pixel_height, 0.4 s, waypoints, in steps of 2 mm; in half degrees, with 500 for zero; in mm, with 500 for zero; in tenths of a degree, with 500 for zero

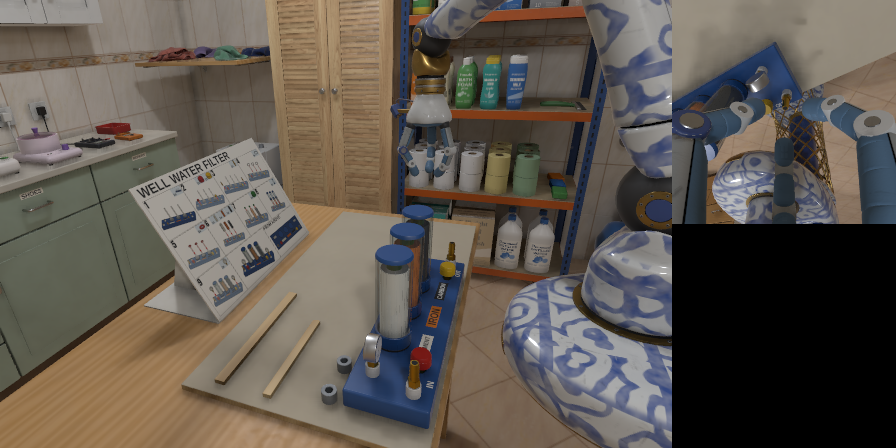R 180 263 849, -1 99 -11, 99 2 17, 36, tips 0 -26 147, 22 13 146, -23 13 146. Base. Camera 1308, -2 41 91, 100 4 0

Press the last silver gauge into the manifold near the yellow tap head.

done
